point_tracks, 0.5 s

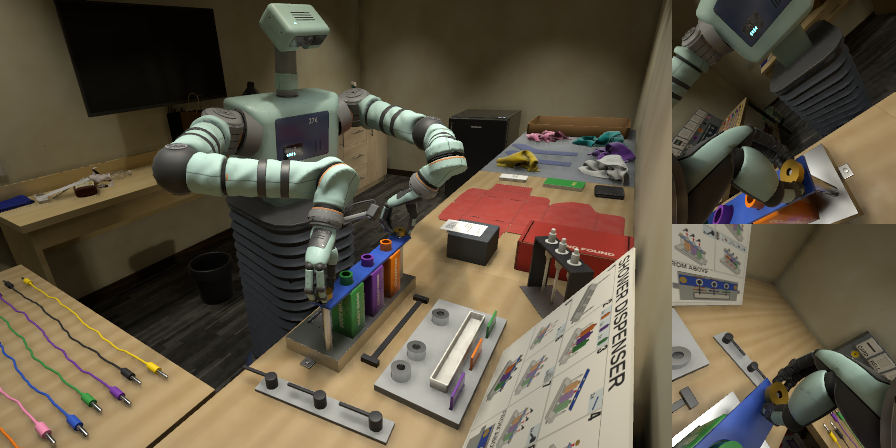R -21 122 698, 6 92 39, -42 38 -83, 23, tips 16 21 104, 22 56 106, 6 57 106. L 150 15 918, 5 92 40, 94 9 -33, 24, tips 12 -20 105, 20 -57 106, 5 -56 105. Base. Camera 544, -6 -92 -40
0: (317.9, 229.9, 0.651)
1: (328.3, 284.6, 0.716)
2: (317.6, 297.3, 0.680)
3: (0.016, 0.021, 0.104)
4: (0.022, 0.056, 0.106)
5: (0.006, 0.057, 0.106)
10: (399.1, 180.5, 0.870)
11: (408.0, 230.2, 0.911)
12: (389.3, 228.5, 0.925)
13: (0.012, -0.020, 0.105)
14: (0.020, -0.057, 0.106)
15: (0.005, -0.056, 0.105)
base: (0.000, 0.000, 0.000)

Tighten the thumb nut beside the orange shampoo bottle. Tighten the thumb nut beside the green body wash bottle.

0: (317.9, 229.6, 0.651)
1: (315.1, 283.1, 0.722)
2: (330.7, 297.5, 0.677)
3: (0.013, 0.015, 0.104)
4: (0.020, 0.065, 0.105)
5: (0.006, 0.064, 0.105)
10: (399.0, 180.7, 0.871)
11: (407.2, 226.0, 0.934)
12: (390.2, 232.9, 0.905)
13: (0.013, -0.015, 0.104)
14: (0.019, -0.064, 0.105)
15: (0.005, -0.063, 0.105)
